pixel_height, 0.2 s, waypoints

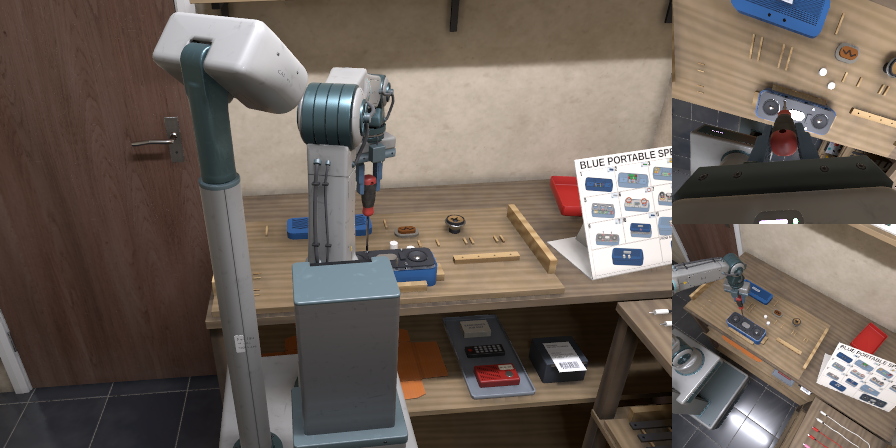R 61 561 1165, -2 100 -2, 90 3 44, 31. Base. Camera 820, -1 49 87, 100 2 0

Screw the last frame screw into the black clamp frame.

R367184265500464500469 B500500500
